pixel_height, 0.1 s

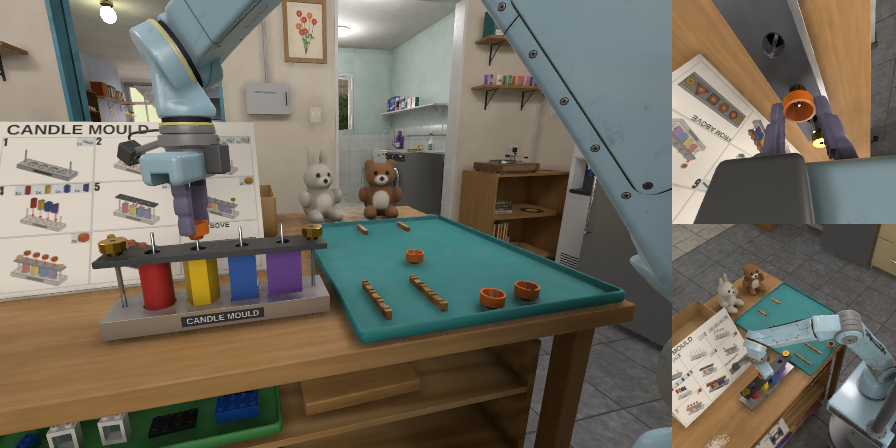R -180 100 416, 1 100 0, -2 0 -100, 31. Base. Camera 232, 0 25 97, 100 1 0

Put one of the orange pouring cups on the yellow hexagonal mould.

R199221127500500500495 B500500500
